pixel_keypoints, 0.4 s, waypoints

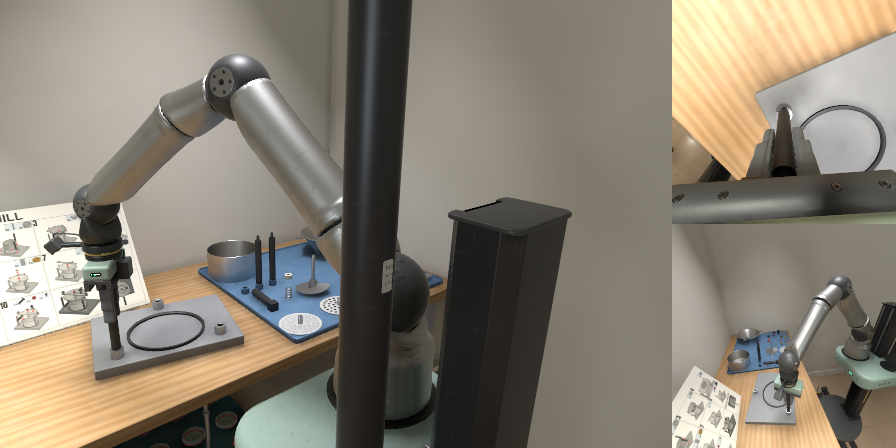R -443 176 900, -2 96 29, -18 -29 94, 18. Base. Camera 567, 2 -96 -29

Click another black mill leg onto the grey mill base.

R269544498273637492280619505 B500501500
